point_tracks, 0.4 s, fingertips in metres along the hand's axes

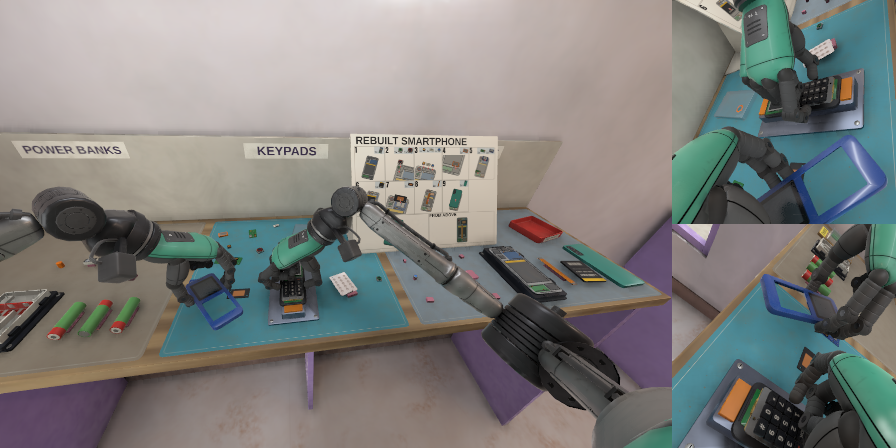R -88 133 502, -6 83 56, -99 4 -16, 28, tips 16 17 106, 16 77 108, 6 44 75, -10 40 66, -22 39 60. L -230 118 443, -5 83 55, -71 36 -61, 47, tips 16 -15 124, 23 -77 126, 6 -77 126, -10 -43 56, -22 -42 51. Base. Camera 414, 6 -83 -55
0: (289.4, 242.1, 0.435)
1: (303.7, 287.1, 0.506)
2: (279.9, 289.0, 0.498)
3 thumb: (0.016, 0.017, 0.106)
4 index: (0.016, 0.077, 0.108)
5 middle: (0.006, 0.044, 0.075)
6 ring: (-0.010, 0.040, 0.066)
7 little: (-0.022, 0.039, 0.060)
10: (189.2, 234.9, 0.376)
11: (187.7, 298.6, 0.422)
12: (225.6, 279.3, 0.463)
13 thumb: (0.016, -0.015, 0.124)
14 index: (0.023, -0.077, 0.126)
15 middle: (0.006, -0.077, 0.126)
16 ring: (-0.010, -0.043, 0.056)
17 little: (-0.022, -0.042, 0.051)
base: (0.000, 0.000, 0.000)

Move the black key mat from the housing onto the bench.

0: (288.8, 241.5, 0.434)
1: (302.2, 287.0, 0.504)
2: (280.1, 288.7, 0.497)
3 thumb: (0.016, 0.019, 0.106)
4 index: (0.016, 0.075, 0.108)
5 middle: (0.006, 0.044, 0.074)
7 little: (-0.021, 0.039, 0.060)
10: (189.2, 234.7, 0.377)
11: (192.4, 296.0, 0.428)
12: (221.5, 281.2, 0.459)
13 thumb: (0.016, -0.035, 0.120)
14 index: (0.022, -0.067, 0.124)
15 middle: (0.006, -0.066, 0.123)
